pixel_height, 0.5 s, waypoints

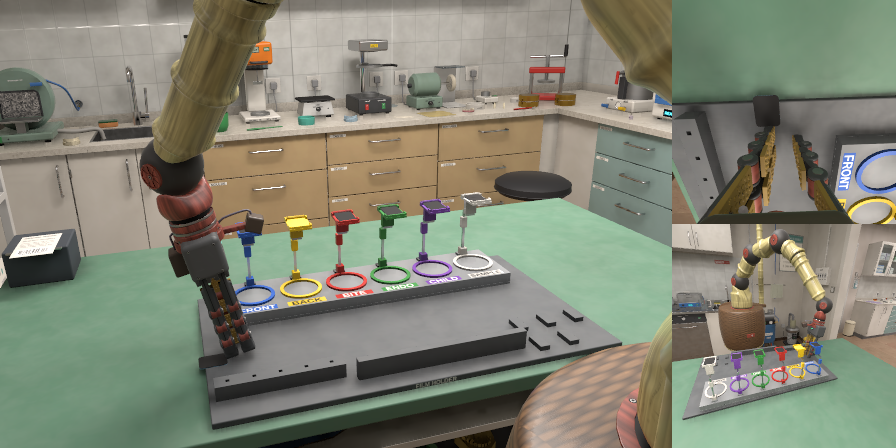R -166 448 765, 21 98 6, -28 0 96, 22. Base. Camera 483, -1 34 94, 100 3 0

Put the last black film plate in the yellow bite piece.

R231337033500502500499 B500501500
